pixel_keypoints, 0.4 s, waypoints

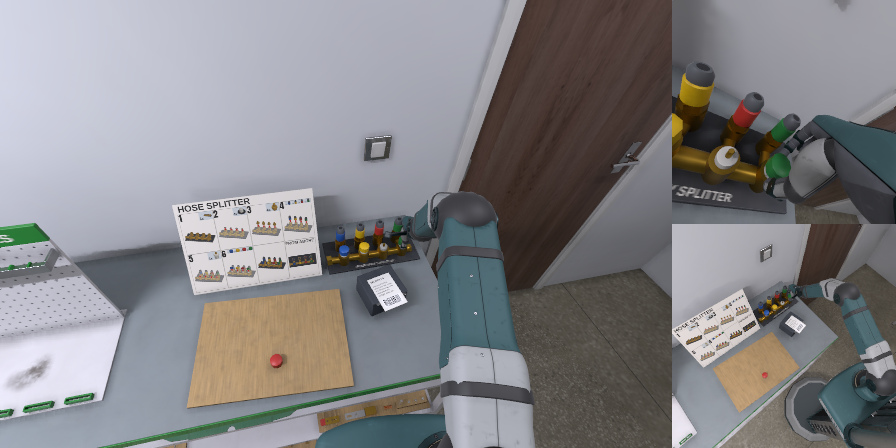R 233 57 1121, -5 64 77, 19 -75 64, 21, tips 16 22 124, 15 72 126, 7 44 69. Base. Camera 928, 0 -69 -73

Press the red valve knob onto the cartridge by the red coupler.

R575485491566528489567511495t500497500i500503500m500500503 B500500500
